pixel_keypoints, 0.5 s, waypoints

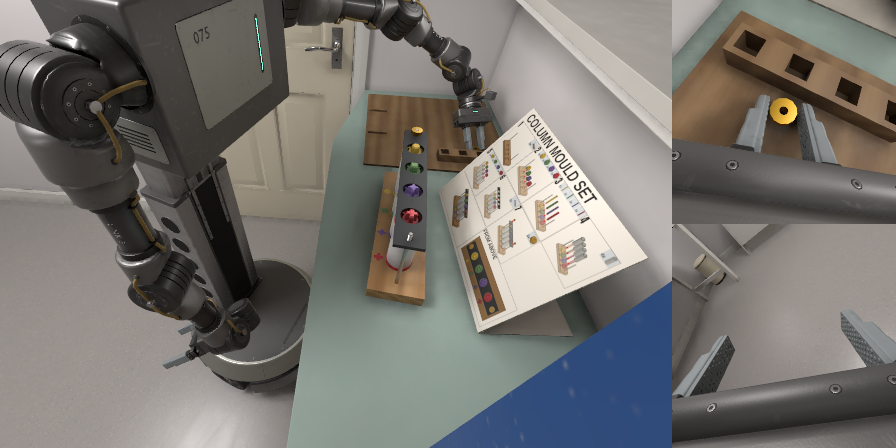R -438 336 896, -91 42 9, -11 -42 90, 110. L 449 -249 1050, 11 99 -3, -99 10 -13, 31. Base. Camera 1487, 2 -67 -74

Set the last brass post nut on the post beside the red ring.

R379655500 L635322488633378489644377488 B500500500
